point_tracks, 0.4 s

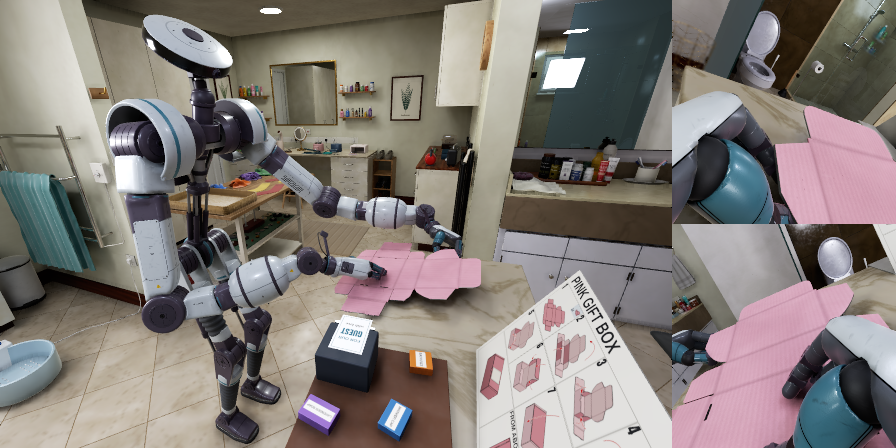R 137 167 1077, 60 24 76, 76 13 -64, 33, tips 22 21 154, 22 95 155, 9 54 93. L 411 135 1119, -35 75 -56, -91 -13 39, 9, tips 21 -37 153, 23 -79 155, 8 -54 93. Base. Camera 585, -3 -93 -38
0: (354.8, 264.9, 0.985)
1: (367.0, 267.7, 1.093)
2: (379.4, 271.0, 1.060)
3: (0.022, 0.021, 0.154)
4: (0.022, 0.095, 0.155)
5: (0.009, 0.054, 0.093)
10: (449.1, 234.3, 1.187)
11: (440.7, 258.4, 1.125)
12: (448.9, 259.8, 1.113)
13: (0.021, -0.037, 0.153)
14: (0.023, -0.079, 0.155)
15: (0.008, -0.054, 0.093)
base: (0.000, 0.000, 0.000)

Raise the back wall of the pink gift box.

0: (359.5, 267.3, 0.979)
1: (367.3, 268.2, 1.095)
2: (380.0, 274.5, 1.065)
3: (0.019, 0.020, 0.154)
4: (0.020, 0.095, 0.155)
10: (449.4, 231.8, 1.156)
11: (434.4, 254.6, 1.109)
12: (442.3, 256.7, 1.092)
